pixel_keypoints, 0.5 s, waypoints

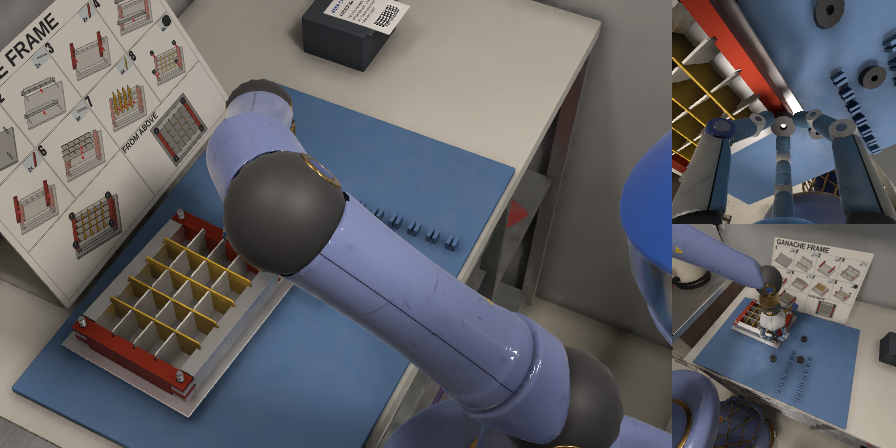R -78 38 1306, 2 63 78, 100 5 -6, 24, tips 0 -21 146, 17 10 146, -17 9 146. Base. Camera 1912, -2 -63 -78

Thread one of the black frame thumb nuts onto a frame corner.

R432451500422528507454555495t500497500i504501500m498502500 B500500500
